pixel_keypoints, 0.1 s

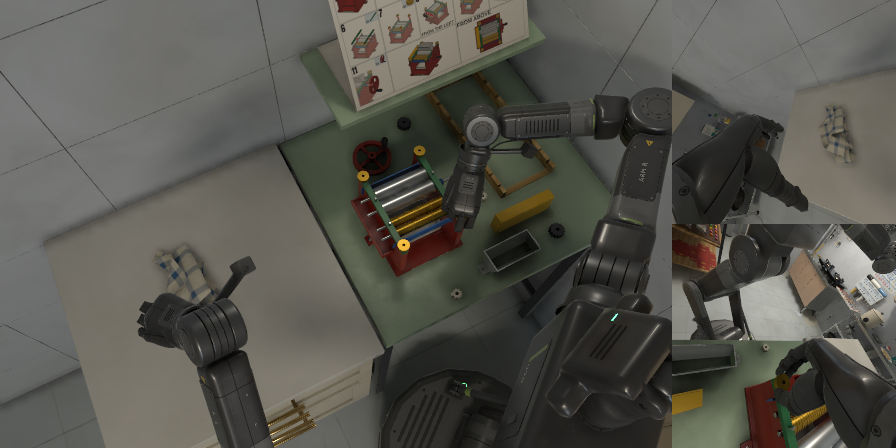R 280 -16 1298, 3 41 91, -24 89 -39, 17, tips 12 31 124, 23 61 125, 6 65 125, -9 40 61, -21 39 55. L -238 166 968, 3 42 91, 89 40 -22, 96, tips 15 12 123, 21 -106 124, 4 -106 125, -13 -107 122, -28 -104 102. Base. Camera 1329, -3 -42 -91

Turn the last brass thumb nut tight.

R635450500628481498624494503t507531487i498485495m500482492r500500497l500500498 L334617500t500500500 B500500500
